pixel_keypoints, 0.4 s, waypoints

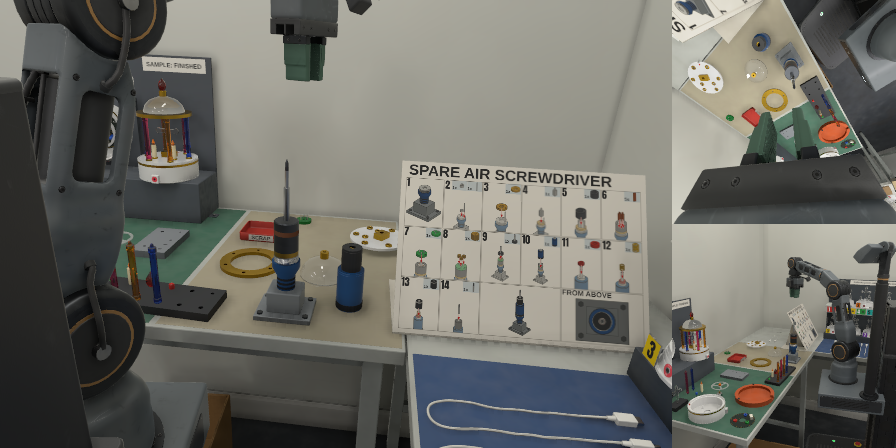R -47 -227 681, -4 93 36, -54 28 -79, 23. Base. Camera 447, 5 -93 -36

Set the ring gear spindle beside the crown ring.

R450298571458411565441419568 B500500500
